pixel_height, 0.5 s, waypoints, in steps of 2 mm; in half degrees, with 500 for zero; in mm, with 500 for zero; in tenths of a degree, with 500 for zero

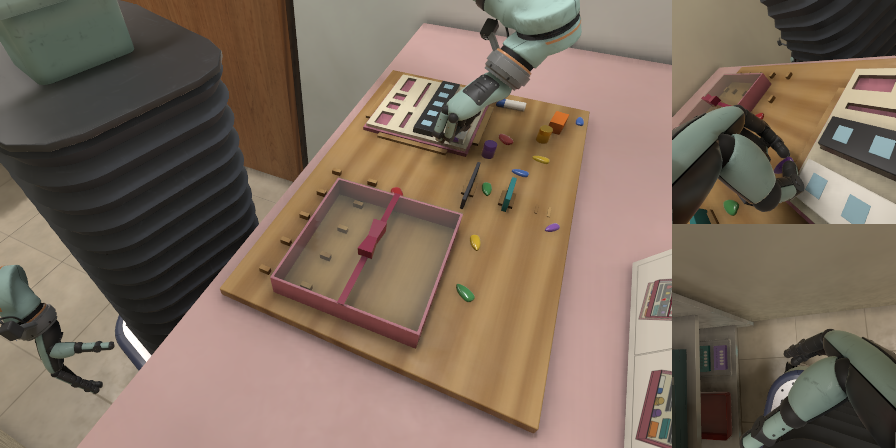R -427 704 312, 88 47 -3, -44 80 -41, 81, tips 13 -10 103, 18 89 104, 3 90 105. L 170 412 555, -10 98 16, 80 -1 60, 2, tips 15 -29 91, 15 -48 92, 6 -38 53. Base. Camera 1255, -2 74 67, 100 2 0

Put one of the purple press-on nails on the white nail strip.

R100366276t500500500i500500500m500500500 L450133421500495500498t500494497i501506497m500500500 B500500500
